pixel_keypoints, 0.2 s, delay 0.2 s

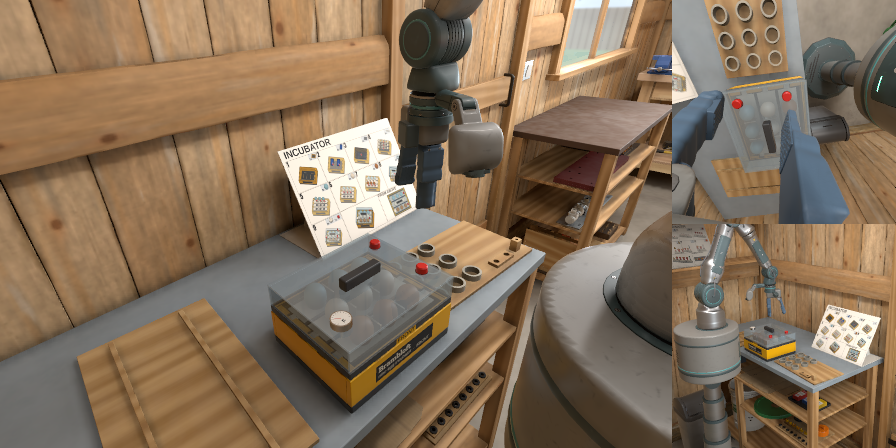R 149 -42 663, 5 88 48, 27 45 -85, 70. Base. Camera 1420, -5 -87 -49

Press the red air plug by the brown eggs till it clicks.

R591359499575448499599480499 B500500500
